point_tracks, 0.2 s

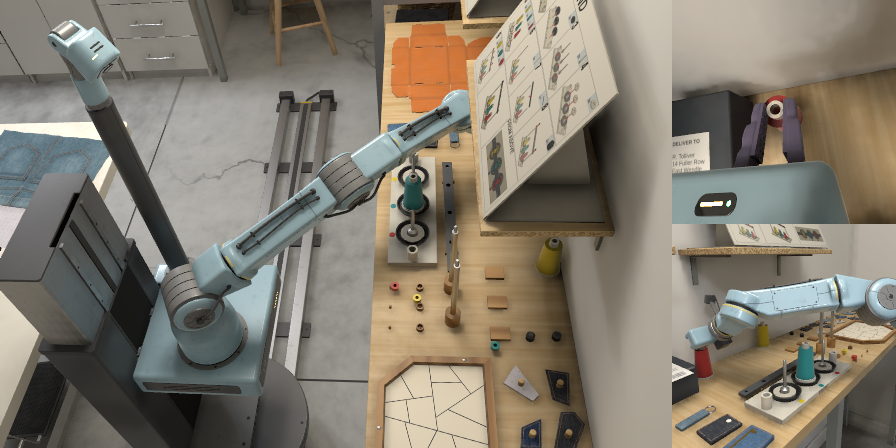R 443 -182 1489, 86 37 35, -8 78 -62, 17. Base. Camera 1169, -10 -63 -77
0: (483.4, 124.2, 1.447)
1: (522.3, 140.2, 1.501)
2: (524.0, 151.2, 1.478)
base: (0.000, 0.000, 0.000)

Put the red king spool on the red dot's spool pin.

0: (483.8, 121.7, 1.441)
1: (523.1, 140.3, 1.490)
2: (524.1, 146.3, 1.477)
